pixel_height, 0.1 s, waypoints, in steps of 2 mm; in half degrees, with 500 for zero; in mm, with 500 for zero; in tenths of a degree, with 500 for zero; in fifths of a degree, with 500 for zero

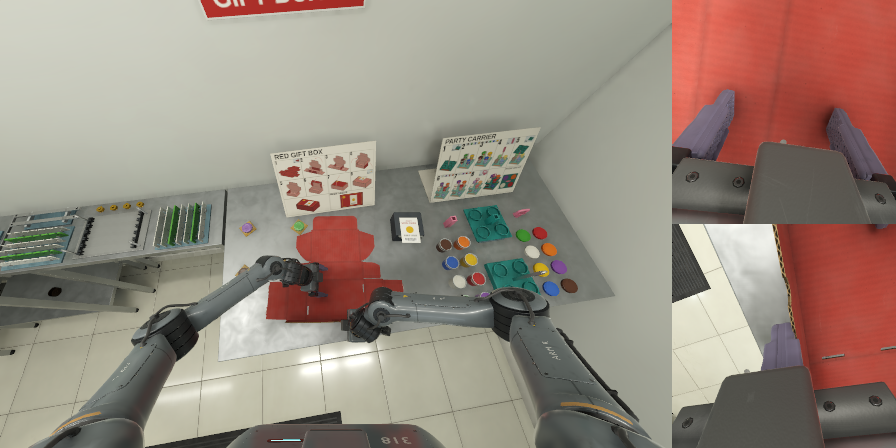R 47 875 -4, -17 98 -1, 0 1 100, 0. L -51 926 157, 48 88 1, 1 0 -100, 94. Base. Head 0 66. Camera 1805, 0 91 41, 100 0 0

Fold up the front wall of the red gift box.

R348314460501501493501 L323282434501502500501 B500500500 E497500
